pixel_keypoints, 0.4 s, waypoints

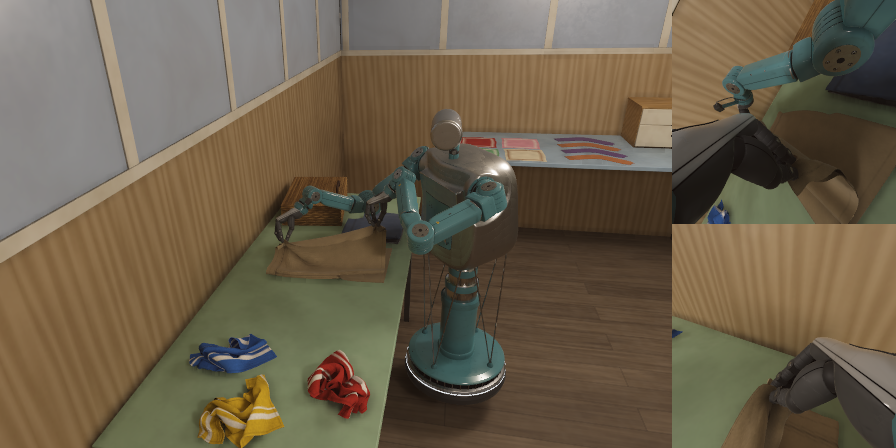R -212 64 2004, -4 98 -21, -99 -2 12, 0, tips 15 36 125, 22 49 125, 5 49 124. L 157 -5 1972, -5 97 25, 92 14 -37, 0, tips 14 -36 125, 21 -49 125, 4 -51 126. Base. Camera 1040, -3 -90 -43

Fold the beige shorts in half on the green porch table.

R448478494447519484443519484t505540479i495474485m500490494 L539446474539493469534492469t506459479i497525486m501514492 B500500500
